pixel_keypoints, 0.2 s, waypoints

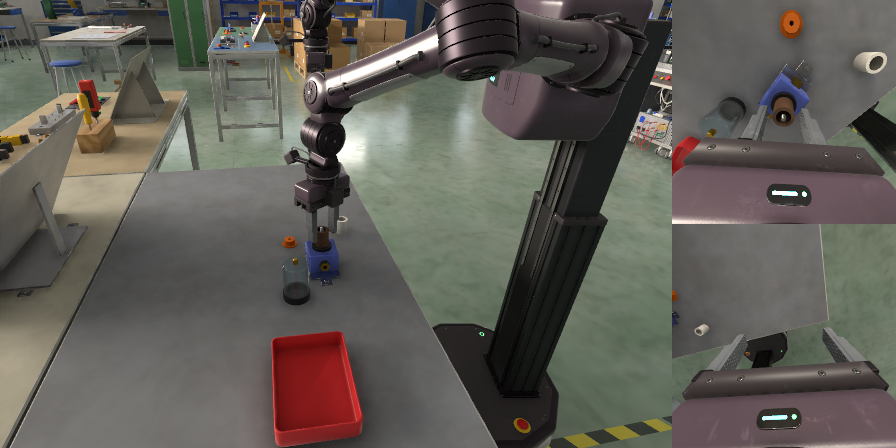R -57 -368 1165, -2 86 51, -2 -51 86, 110. L -28 15 859, -2 86 50, 72 -34 61, 46. Camera 1400, 2 -86 -51

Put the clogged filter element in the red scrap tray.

R479241500479316500480300500 L486432501497501501474518501
